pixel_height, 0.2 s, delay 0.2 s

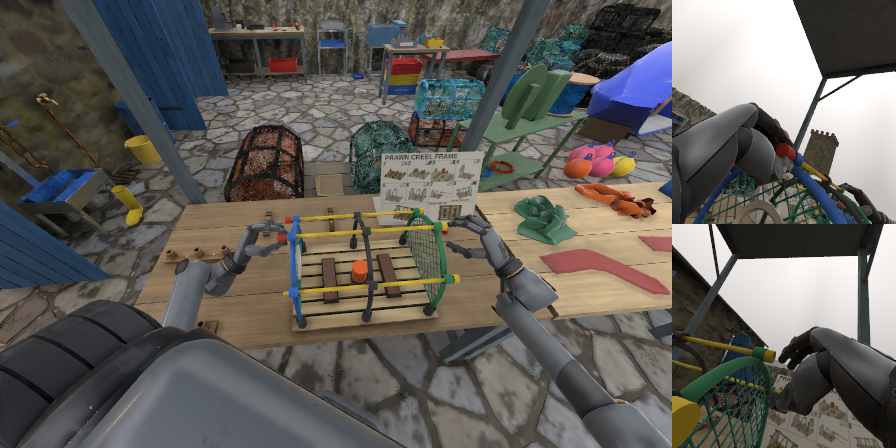R 333 493 407, -68 38 63, -4 -87 48, 47, tips 16 15 123, 26 79 125, 6 79 125, -15 79 121. L -146 466 377, 100 -5 6, 8 64 -76, 12, tips 13 -31 122, 25 -60 125, 6 -59 124, -13 -53 121. Base. Camera 741, 0 74 67, 100 0 0

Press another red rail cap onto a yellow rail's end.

R461232251500500500501t500499500i500500500m500500500r500500500 L280236273500500500504t500503500i500498500m500497500r500497500 B500500500
